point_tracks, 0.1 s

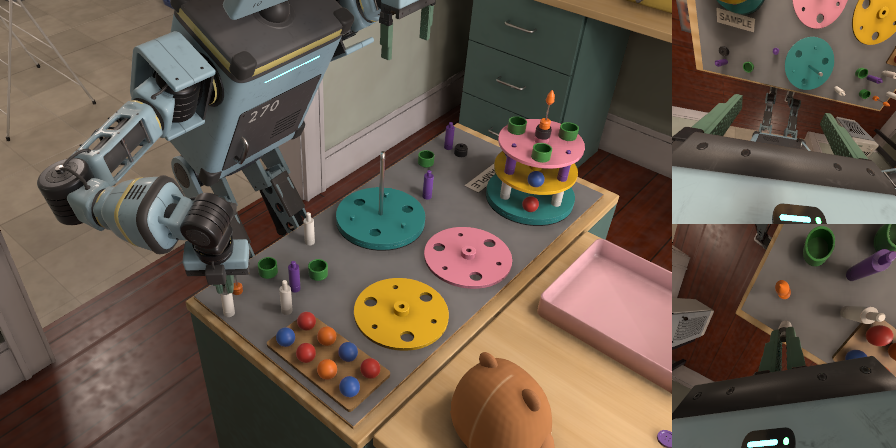R -210 117 1313, 1 59 81, 100 -3 1, 8. L 141 -364 1396, 1 77 64, -69 47 -55, 110. Base. Camera 1022, -1 -76 -65
0: (214.2, 249.6, 1.216)
1: (216.3, 285.1, 1.313)
2: (231.3, 284.7, 1.314)
10: (408.6, -17.2, 1.319)
11: (384.0, 52.7, 1.360)
12: (425.3, 31.5, 1.432)
base: (0.000, 0.000, 0.000)

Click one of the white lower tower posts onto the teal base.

0: (215.3, 245.8, 1.214)
1: (219.6, 281.7, 1.311)
2: (230.2, 281.4, 1.311)
